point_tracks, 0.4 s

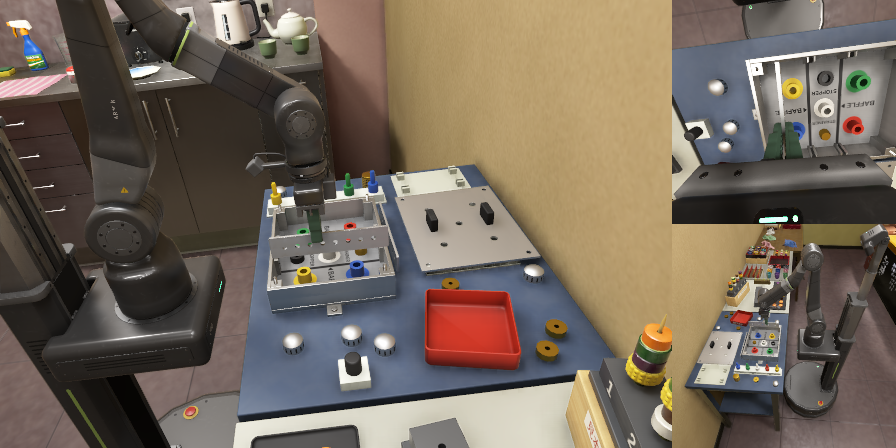R -36 18 861, 10 84 54, -4 -54 84, 4. Base. Camera 608, -10 -83 -54
0: (306.7, 174.8, 0.796)
1: (315.5, 236.6, 0.851)
2: (315.5, 229.5, 0.871)
base: (0.000, 0.000, 0.000)

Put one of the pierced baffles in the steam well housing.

0: (304.4, 168.6, 0.852)
1: (312.8, 226.3, 0.909)
2: (312.5, 220.7, 0.926)
